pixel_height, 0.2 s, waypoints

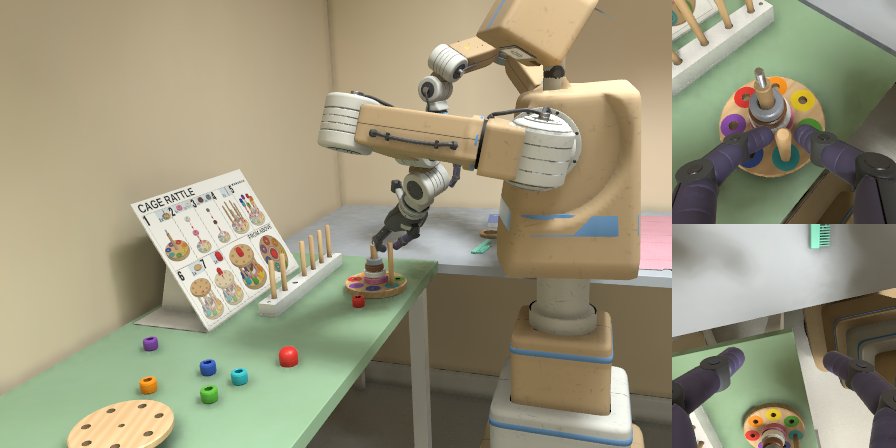R 247 294 1564, 0 100 0, 79 0 -61, 60, tips 0 -38 146, 0 38 146. L 95 383 1300, -27 71 65, 93 0 38, 15, tips 0 16 146, 0 -16 147. Base. Camera 495, -2 24 97, 100 7 0

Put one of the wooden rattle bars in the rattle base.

R437180201500500500501t500500500i500500500 L390245112500500500507t500504500i500497500 B500500500
